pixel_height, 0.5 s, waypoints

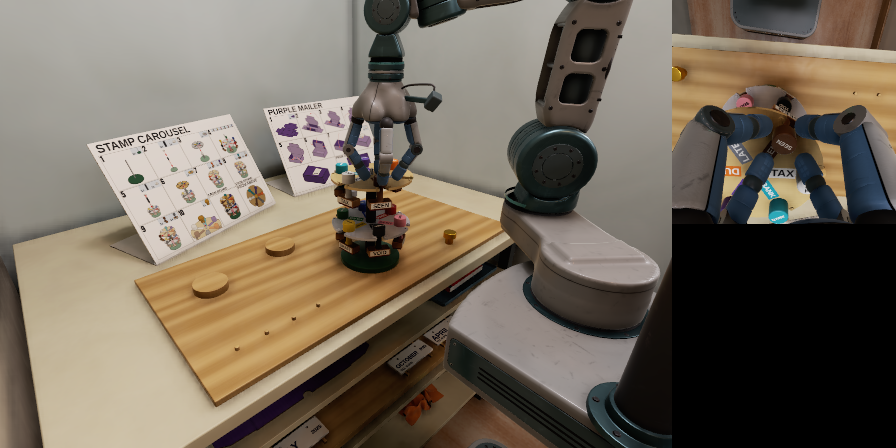R 79 217 676, -2 100 1, -100 -2 1, 38, tips 0 -28 158, 28 0 157, 0 29 158, -28 0 157. Base. Camera 452, -1 43 90, 100 2 0

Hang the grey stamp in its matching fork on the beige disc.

R375139273500480499499t500499500i501500500m500500500r500500500 B500500500
